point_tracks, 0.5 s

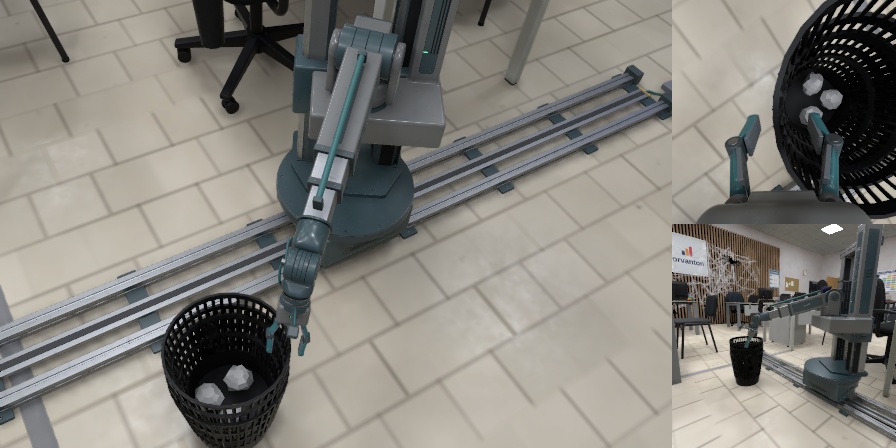R -117 287 1531, -19 86 48, -98 -14 -15, 61. Base. Camera 1772, 9 -62 -78
0: (293.1, 305.3, 1.474)
1: (301.9, 348.4, 1.537)
2: (267.3, 344.6, 1.525)
base: (0.000, 0.000, 0.000)

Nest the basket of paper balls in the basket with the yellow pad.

0: (297.8, 271.3, 1.398)
1: (306.8, 318.2, 1.461)
2: (270.4, 314.0, 1.448)
